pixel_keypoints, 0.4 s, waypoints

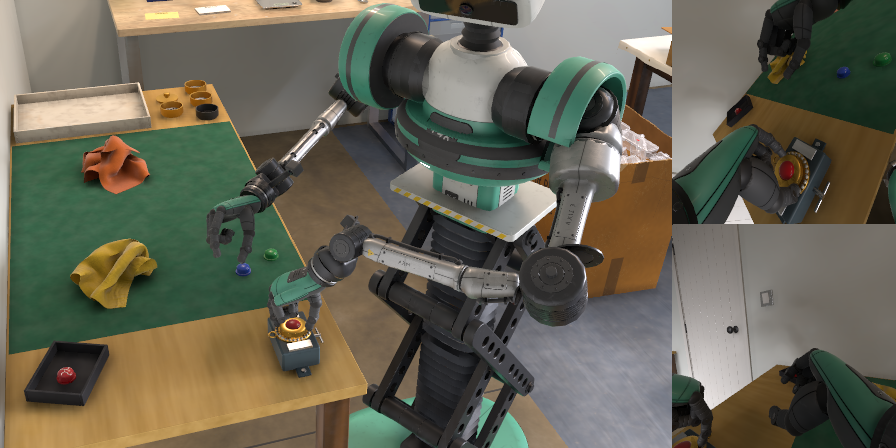R -198 55 1500, 1 92 -39, -79 -23 -56, 21, tips 15 22 124, 15 73 126, 6 43 74, -10 40 66, -22 39 60. L -76 177 1450, -1 84 54, 98 10 -15, 26, tips 15 -19 124, 15 -76 125, 6 -44 65, -10 -41 58, -21 -41 53. Base. Camera 983, 2 -85 -53

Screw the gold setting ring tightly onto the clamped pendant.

R396455500402545499386539501t500500500i500500500m500500500r500500500l500500500 L456564498462652493452637504t501487498i501515498m500499498r500500500l500499499 B500500500
